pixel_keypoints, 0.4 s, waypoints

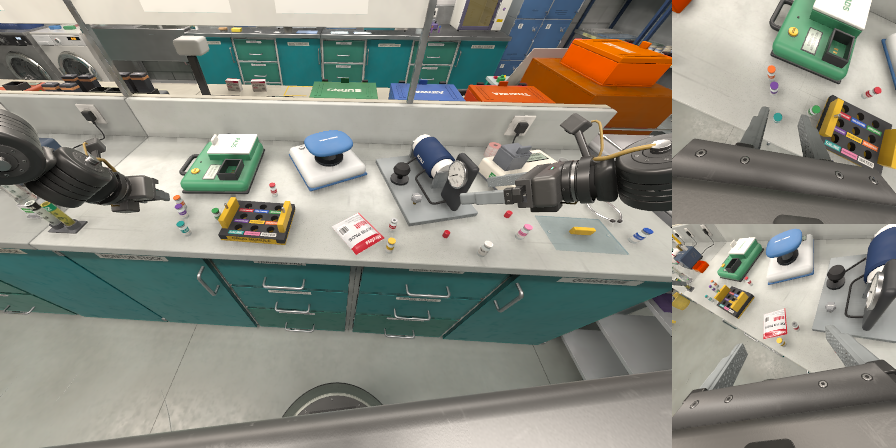R 290 -68 467, -58 -2 82, 77 -35 53, 110. L -453 -65 584, -13 4 99, 98 -12 13, 42. Base. Camera 577, 0 -65 -76

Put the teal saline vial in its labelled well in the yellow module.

R722444582634455649682452559 L308462644346472616323480609 B500500500
